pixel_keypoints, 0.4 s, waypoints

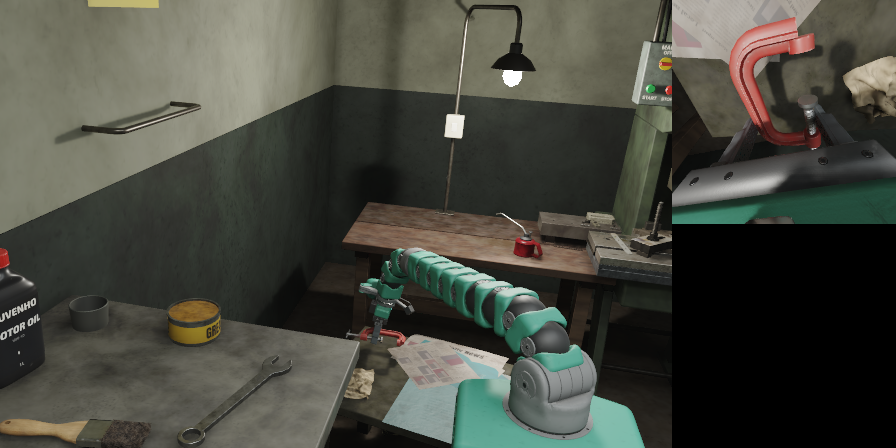R 136 370 2081, -21 91 36, -23 31 -92, 76. Camera 1526, 5 -94 -33

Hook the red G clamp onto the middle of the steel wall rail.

R550577484544617483539633487
